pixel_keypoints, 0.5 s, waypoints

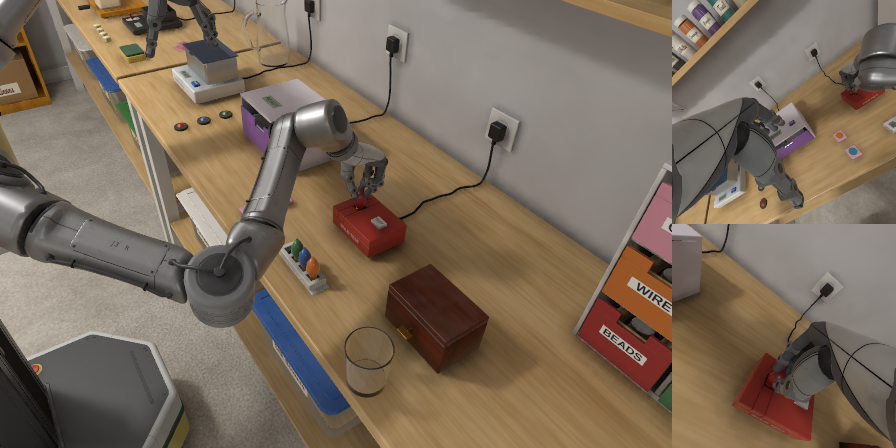R 53 -71 1084, -2 76 65, 83 -35 43, 8, tips 16 36 134, 26 59 135, 7 61 136, -11 44 66. L -300 -346 972, -2 75 66, -84 35 -43, 104, tips 9 10 133, 25 -112 135, 7 -113 135, -11 -113 131. Camera 753, 2 -75 -66

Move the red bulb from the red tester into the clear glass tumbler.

R528362482520439485528433482t501509498i499496499m500494498r500501495 L334140500315244500376225500
